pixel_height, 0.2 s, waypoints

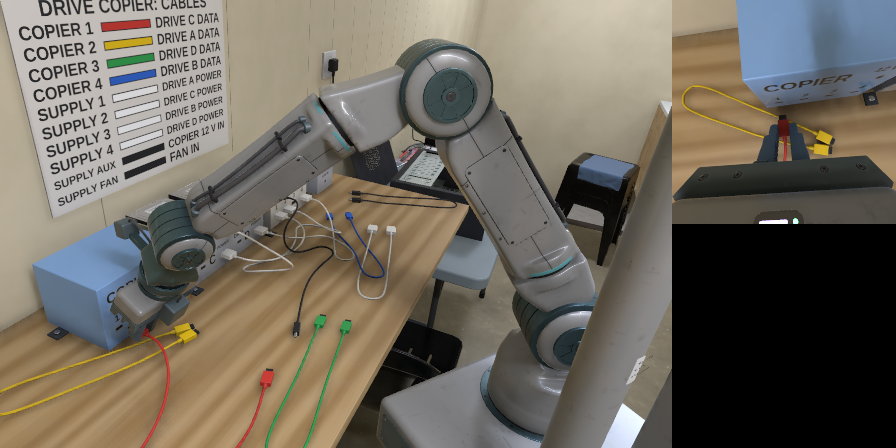R -265 498 573, -41 88 24, 49 -1 87, 15. Base. Camera 548, 3 47 88, 100 -6 0

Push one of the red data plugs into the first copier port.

R139329042499493501485 B500500500
